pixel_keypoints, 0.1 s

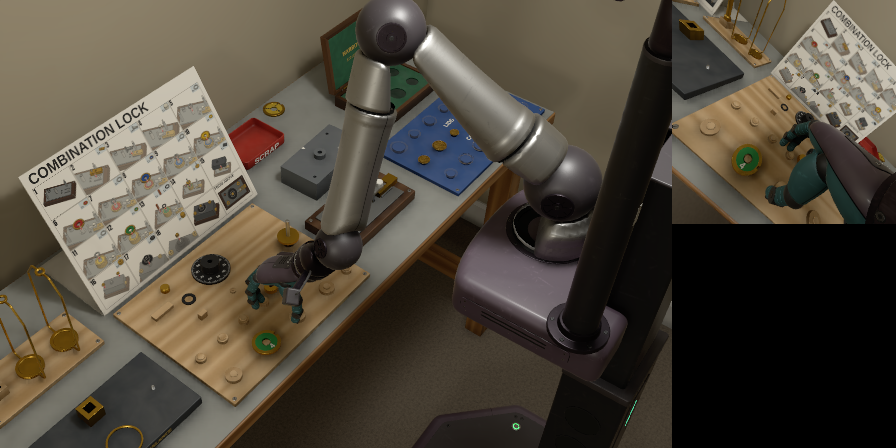R -105 150 1552, -1 71 71, -88 -35 33, 62, tips 15 9 125, 24 86 125, 6 86 125, -10 40 65, -22 39 59. Base. Camera 1272, 0 -70 -71

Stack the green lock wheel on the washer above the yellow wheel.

R429580487453662487412632490t500499500i500501500m500500500r500500500l500500500 B500500500
